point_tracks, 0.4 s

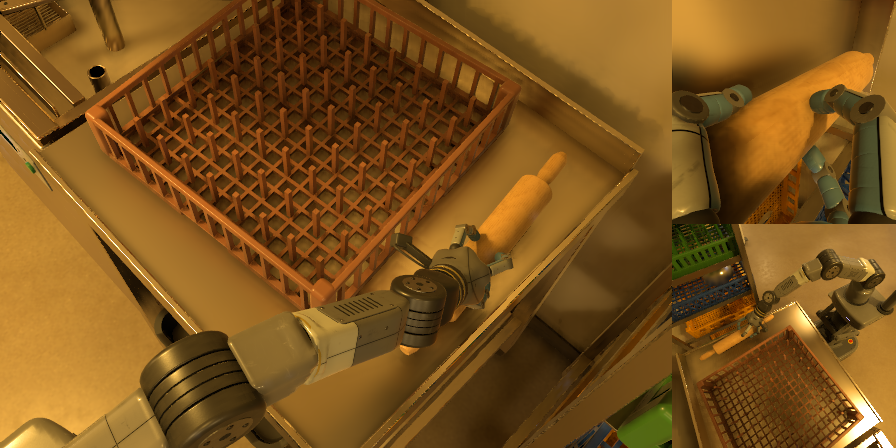R 205 52 959, 50 -21 84, 83 -13 -53, 56, tips 0 -40 123, 34 0 122, 0 29 121, -36 0 124. Camera 918, 1 -50 -87
0: (447.5, 283.1, 0.859)
1: (453.3, 262.2, 0.980)
2: (503.5, 256.7, 0.939)
3: (0.000, -0.040, 0.123)
4: (0.034, 0.000, 0.122)
5: (0.000, 0.029, 0.121)
6: (-0.036, 0.000, 0.124)

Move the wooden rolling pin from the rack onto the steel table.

0: (444.1, 291.7, 0.880)
1: (455.0, 269.4, 0.997)
2: (494.4, 265.4, 0.964)
3: (0.000, -0.017, 0.116)
4: (0.019, -0.003, 0.118)
5: (-0.005, 0.013, 0.115)
6: (-0.002, -0.003, 0.108)
